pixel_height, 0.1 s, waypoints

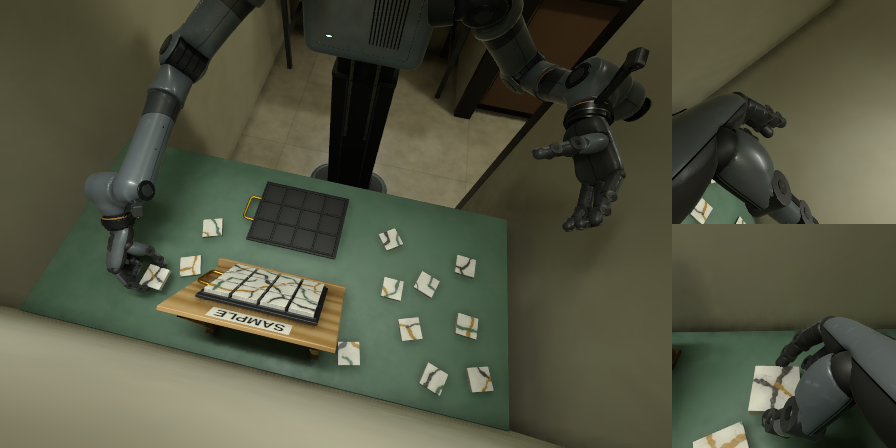R -412 773 214, 48 84 -26, -54 6 -84, 29, tips 16 16 123, 26 79 125, 6 44 65, -13 42 57. L 356 378 245, -83 2 -56, -55 -24 80, 96, tips 17 13 122, 29 -106 123, 6 -107 125, -18 -107 121. Base. Camera 825, 5 91 42, 100 -5 0

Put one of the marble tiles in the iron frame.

R162252059498519496486t503516497i499484498m500501499r500500500 L565185448 B500500500
